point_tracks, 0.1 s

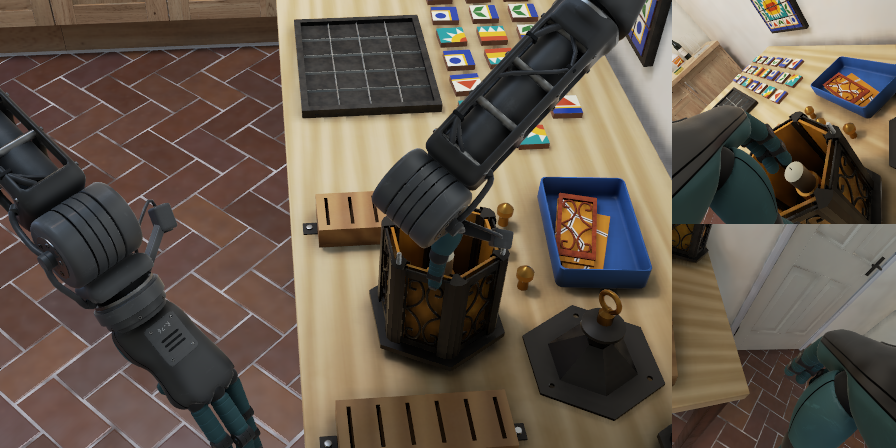R -127 188 885, 1 73 69, 77 43 -46, 96, tips 15 -12 123, 21 106 124, 4 106 125, -13 107 122. L 125 38 1066, 0 68 73, -27 70 -66, 60, tips 15 -10 125, 24 -85 126, 7 -85 126, -10 -40 66. Base. Camera 1752, 0 -72 -69
0: (191.7, 336.3, 0.802)
1: (165.1, 384.3, 0.911)
2: (248.8, 447.0, 0.858)
3: (0.015, -0.012, 0.123)
4: (0.021, 0.106, 0.124)
5: (0.004, 0.106, 0.125)
6: (-0.013, 0.107, 0.122)
10: (450.0, 182.3, 0.979)
11: (434.0, 279.9, 1.040)
12: (447.2, 231.0, 1.092)
13: (0.015, -0.010, 0.125)
14: (0.024, -0.085, 0.126)
15: (0.007, -0.085, 0.126)
16: (-0.010, -0.040, 0.066)
base: (0.000, 0.000, 0.000)

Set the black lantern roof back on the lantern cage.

0: (191.4, 336.3, 0.802)
1: (164.8, 384.2, 0.911)
2: (248.5, 447.0, 0.858)
10: (465.0, 187.2, 0.974)
11: (452.7, 295.1, 1.025)
12: (454.8, 227.8, 1.097)
13: (0.015, 0.004, 0.124)
14: (0.024, -0.097, 0.125)
15: (0.006, -0.097, 0.126)
